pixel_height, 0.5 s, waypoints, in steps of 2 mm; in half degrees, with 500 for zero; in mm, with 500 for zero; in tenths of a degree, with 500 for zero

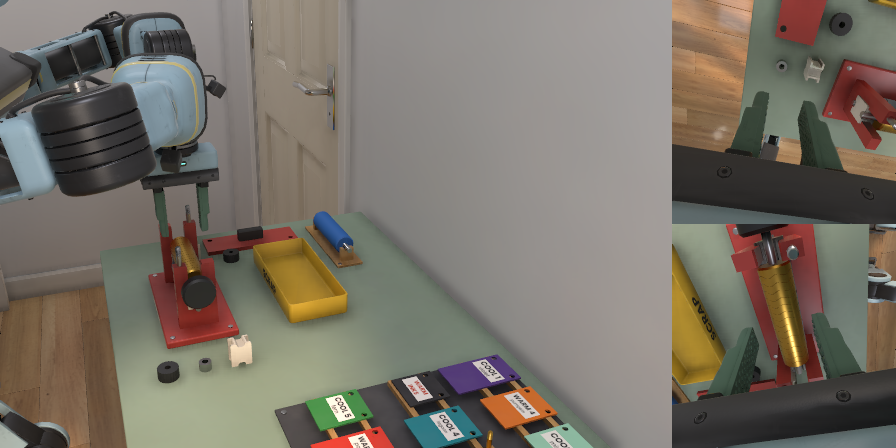R -234 425 943, 0 100 0, -93 0 -36, 49. L -286 409 1168, 0 100 0, 36 0 -93, 28. Base. Camera 1381, 0 41 91, 100 0 0

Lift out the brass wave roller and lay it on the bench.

R187261445500500500500 L179165486500500500500 B500500500
